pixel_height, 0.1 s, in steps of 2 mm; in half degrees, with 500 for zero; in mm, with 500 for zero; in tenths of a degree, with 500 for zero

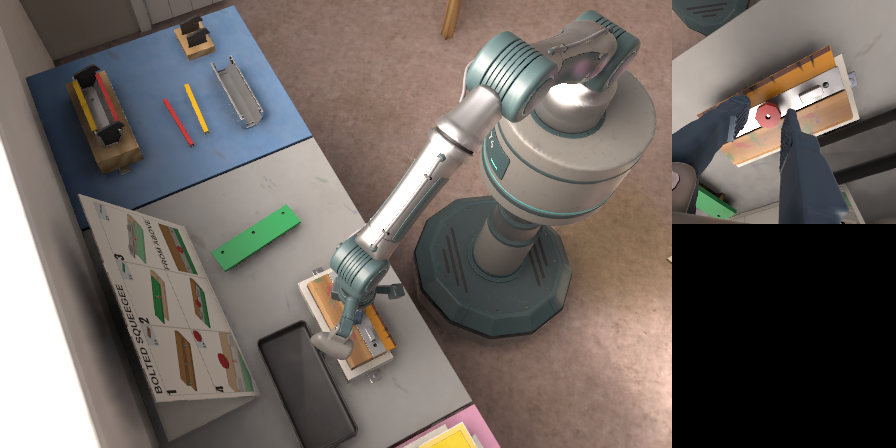R 50 1194 426, 0 100 0, -28 0 -96, 42. Base. Camera 2111, 1 88 47, 100 -1 0

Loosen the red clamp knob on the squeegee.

R349312459499558500500 B500500500
